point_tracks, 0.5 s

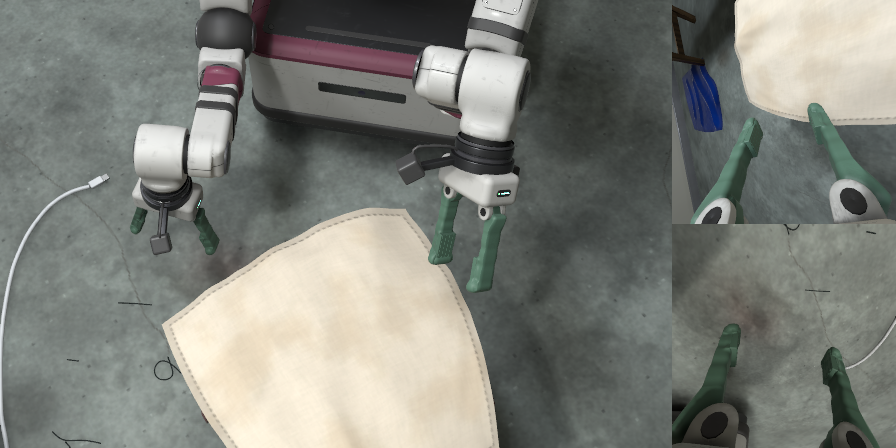R -238 13 1316, -7 50 86, -96 -27 8, 100. L 142 46 1017, -13 92 38, -49 -39 78, 59. Camera 1297, -1 -48 -88
0: (166.1, 188.4, 1.213)
1: (212.4, 242.9, 1.312)
2: (135.2, 221.3, 1.321)
10: (479.6, 164.4, 0.972)
11: (439.6, 249.5, 1.048)
12: (481.1, 278.8, 0.987)

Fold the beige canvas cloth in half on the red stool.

0: (166.3, 188.5, 1.213)
1: (212.5, 243.0, 1.312)
2: (135.3, 221.3, 1.321)
10: (511.1, 154.0, 1.004)
11: (475.4, 244.6, 1.068)
12: (484.2, 262.2, 0.998)
